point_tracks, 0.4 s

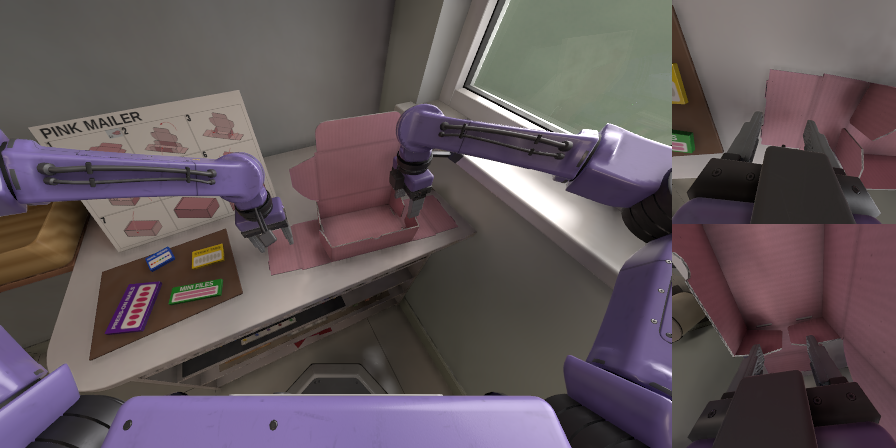R 182 -55 579, 15 58 81, -29 -75 59, 62. L -148 43 550, 8 59 80, 96 -27 10, 60. Base. Head 0 52. Camera 499, 0 -62 -78
0: (411.6, 165.5, 0.482)
1: (413.4, 213.3, 0.555)
2: (398.3, 191.1, 0.603)
10: (257.0, 209.1, 0.454)
11: (290.7, 236.0, 0.554)
12: (258.5, 245.2, 0.546)
base: (0.000, 0.000, 0.000)
head: (0.000, 0.901)

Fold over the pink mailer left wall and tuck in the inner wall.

0: (411.0, 170.5, 0.492)
1: (412.6, 217.5, 0.563)
2: (397.6, 195.0, 0.613)
10: (256.4, 211.0, 0.459)
11: (289.5, 237.9, 0.558)
12: (257.4, 246.9, 0.549)
